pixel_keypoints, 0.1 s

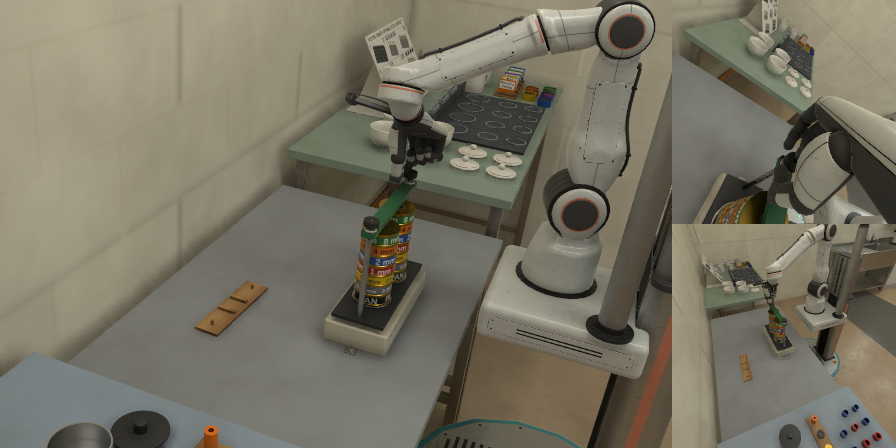R 154 -107 1711, -6 87 49, 45 -42 79, 16, tips 24 40 155, 24 93 157, 9 61 104, -14 57 93, -31 55 84. Base. Camera 1688, 9 -89 -45

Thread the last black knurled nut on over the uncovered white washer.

R579360491570438493575430490t501502500i500499500m500500500r500501501l501500501 B500500500
